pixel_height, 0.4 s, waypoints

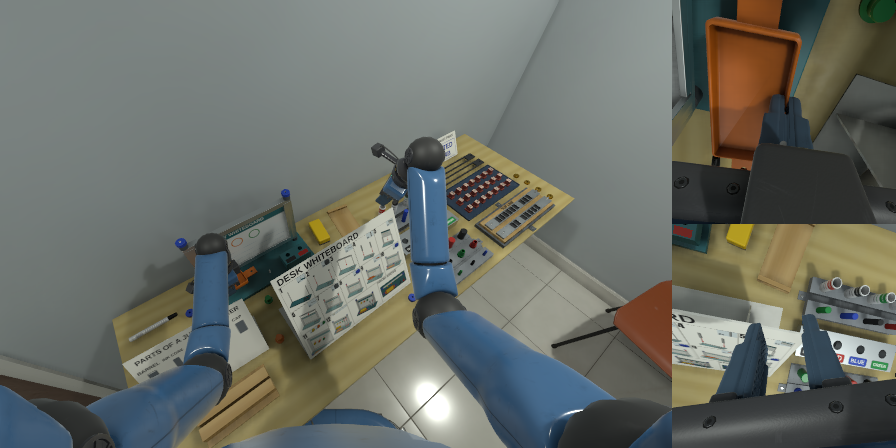R 136 569 553, -20 90 38, 52 -24 82, 33. L -333 837 397, -6 100 -6, 66 -1 -76, 2. Base. Head 0 52. Camera 918, 0 78 62, 100 0 0

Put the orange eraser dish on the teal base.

R384194349 L245286063506510493498 B500500500 E500500
